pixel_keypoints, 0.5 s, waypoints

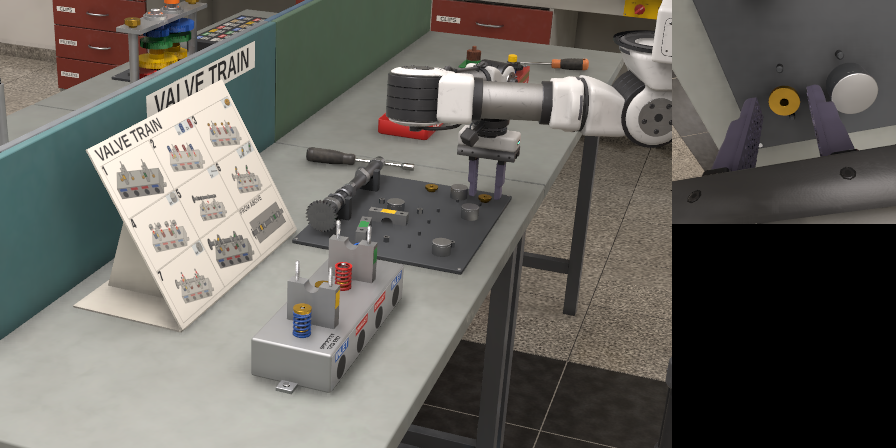R 289 -64 2166, -2 92 40, -93 -16 33, 38. Base. Camera 1671, 3 -92 -39

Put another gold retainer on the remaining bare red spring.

R653365501652454504642452498 B500500500
